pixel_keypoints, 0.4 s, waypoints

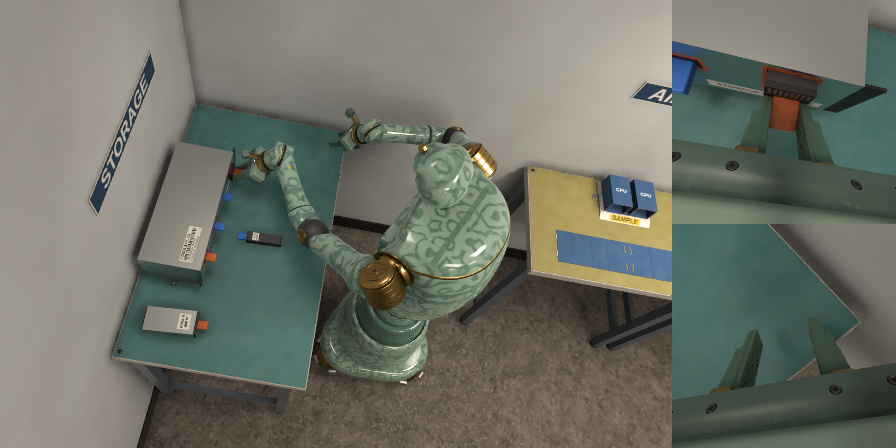R 3 -313 1944, -59 -1 80, 59 -69 42, 48. L -332 -174 1793, -77 20 61, 13 -88 46, 25. Base. Camera 1654, 13 -44 -89

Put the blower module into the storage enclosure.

R520366500494381500505364500 L419407501396418497395426503 B500500500
